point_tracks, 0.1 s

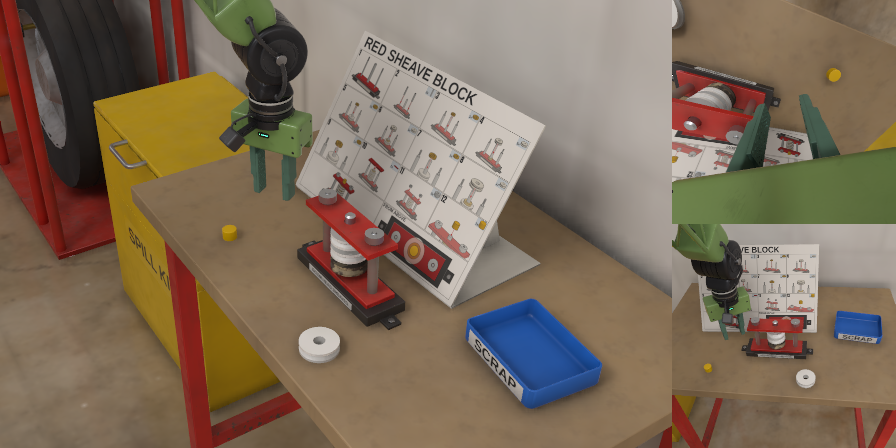R -94 -47 1351, -1 82 57, -90 -26 36, 39. Base. Camera 857, 1 -82 -57
0: (270.8, 122.6, 1.282)
1: (290.4, 196.8, 1.340)
2: (256.8, 187.4, 1.361)
base: (0.000, 0.000, 0.000)

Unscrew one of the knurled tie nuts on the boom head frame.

0: (293.8, 118.7, 1.248)
1: (311.3, 196.4, 1.303)
2: (279.8, 183.9, 1.331)
